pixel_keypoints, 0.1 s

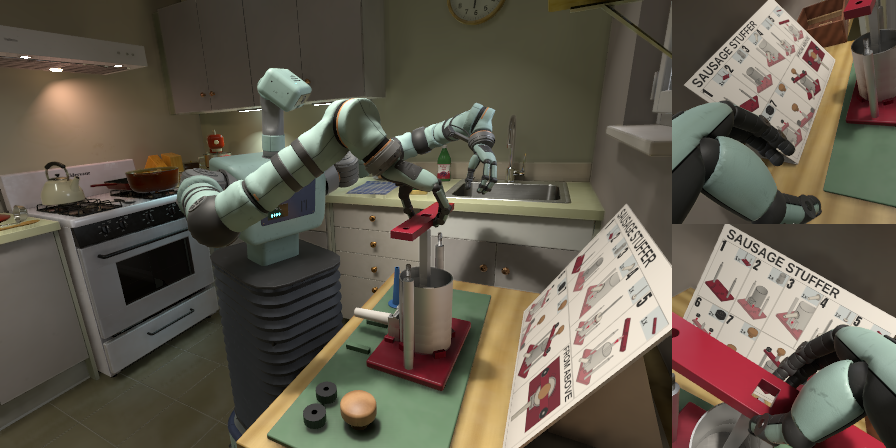R 154 -13 628, 23 81 54, 84 11 -53, 31, tips 14 17 105, 18 60 106, 4 61 105. L 352 -93 920, -27 95 18, -27 -25 93, 39, tips 13 -13 104, 18 -65 106, 4 -65 105. Base. Camera 448, -6 -96 -28

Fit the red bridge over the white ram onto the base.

R579400503576490498597494510t503526492i499482495m500491497 L653374500629441504645447496t500500500i500499500m500499500 B500500500
